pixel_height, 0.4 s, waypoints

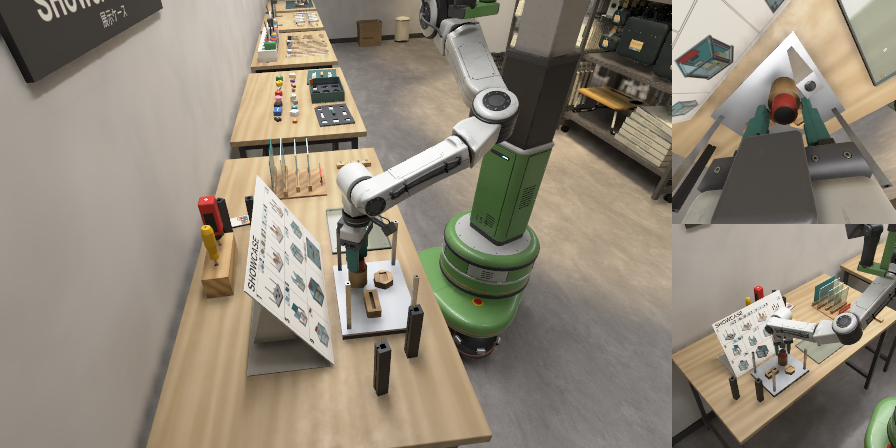R 29 664 733, 0 100 0, 41 0 91, 48. Base. Camera 768, -2 60 80, 100 4 0

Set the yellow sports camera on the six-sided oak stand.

R352225200497506494512 B500500500
